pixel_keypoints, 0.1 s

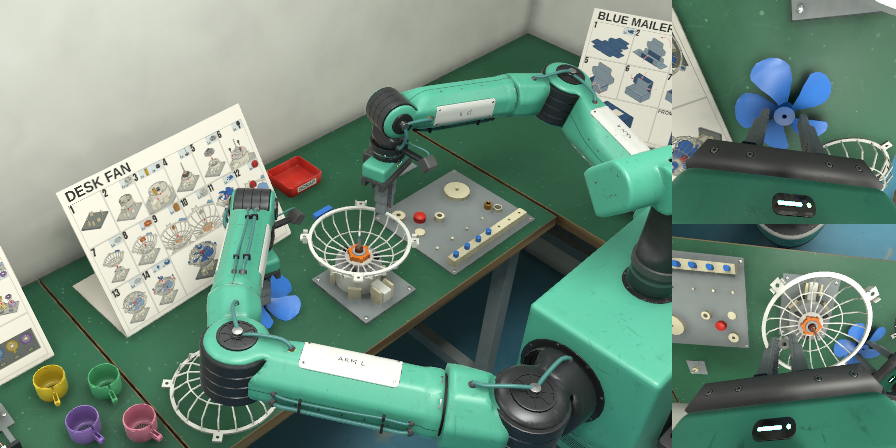R 93 -38 1563, -2 76 65, -54 54 -65, 16. L -148 128 1570, -1 75 66, 46 59 -66, 42. Base. Camera 1168, 1 -76 -65

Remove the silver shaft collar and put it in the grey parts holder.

R571386521569456517564464524 L425507487434593488421562488 B500500500
